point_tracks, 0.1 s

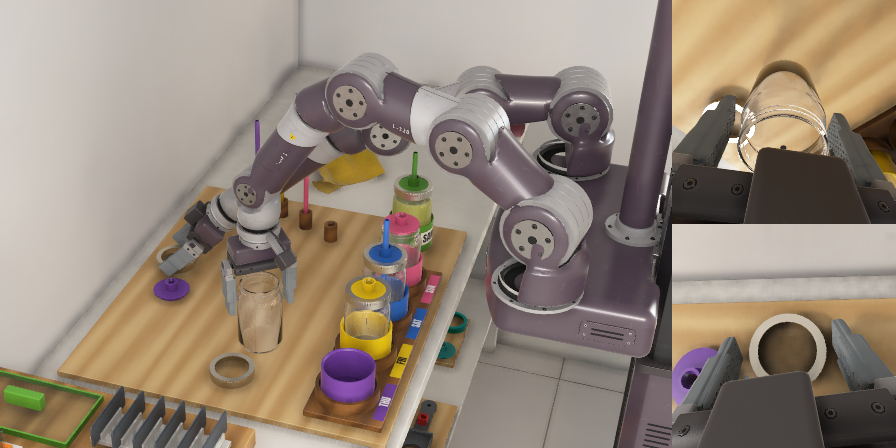R -302 53 2103, -72 53 45, 13 -53 84, 90. L -128 126 1873, -2 84 54, 93 -18 32, 90. Base. Camera 1211, 2 -85 -53
0: (217.3, 217.5, 2.049)
1: (166.8, 268.0, 2.057)
2: (181.5, 235.7, 2.149)
10: (257.8, 238.4, 1.809)
11: (289.9, 291.7, 1.891)
12: (227.0, 304.9, 1.856)
base: (0.000, 0.000, 0.000)

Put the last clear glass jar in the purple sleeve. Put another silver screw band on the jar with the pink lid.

0: (217.5, 218.7, 2.051)
1: (169.1, 264.4, 2.072)
2: (180.1, 240.9, 2.139)
10: (257.8, 242.0, 1.812)
11: (283.2, 296.4, 1.890)
12: (234.1, 306.9, 1.863)
